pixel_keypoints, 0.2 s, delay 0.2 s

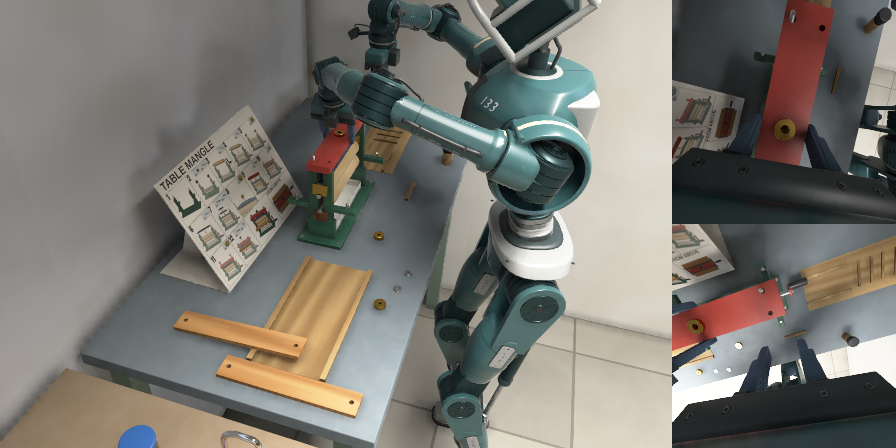R 113 -347 1522, 0 80 61, 40 -55 73, 37. L 8 -221 1474, 11 55 83, 95 20 -26, 58. Base. Camera 952, 0 -80 -61

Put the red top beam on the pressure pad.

R544233500 L497318501515372502490366500
